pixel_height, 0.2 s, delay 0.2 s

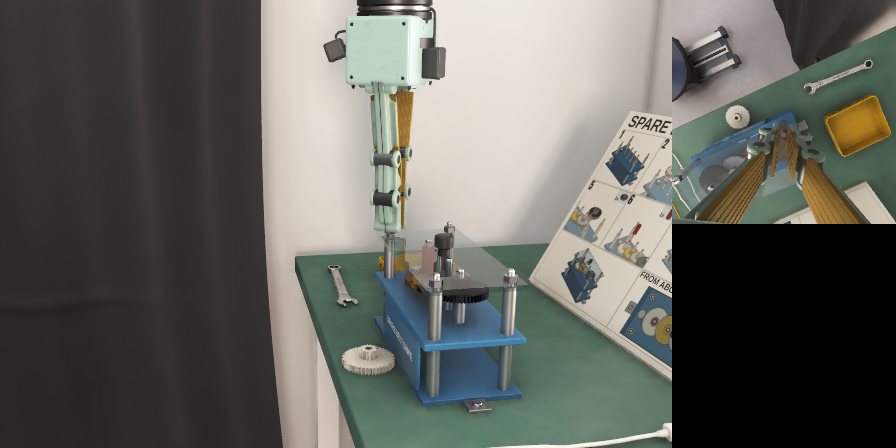R 69 213 877, 0 100 1, 39 -1 92, 10. Base. Camera 370, 0 25 97, 100 0 0

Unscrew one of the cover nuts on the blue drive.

R389211157499422499490 B500500500
